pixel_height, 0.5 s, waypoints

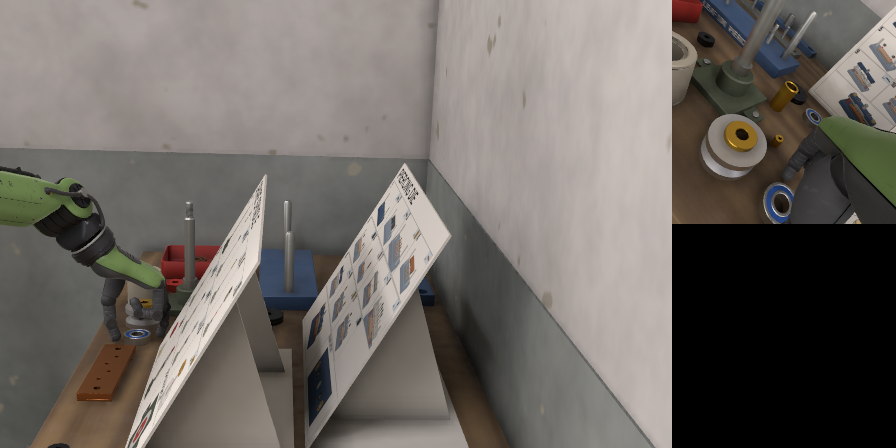R -278 502 1270, 1 100 -3, 95 0 32, 33, tips 15 14 125, 15 80 126, 6 44 74, -10 40 66. Base. Camera 518, 1 25 97, 100 -3 0

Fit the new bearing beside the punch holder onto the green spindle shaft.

R137330016530523507501t500500500i501500500m500500499r500500500 B500500500
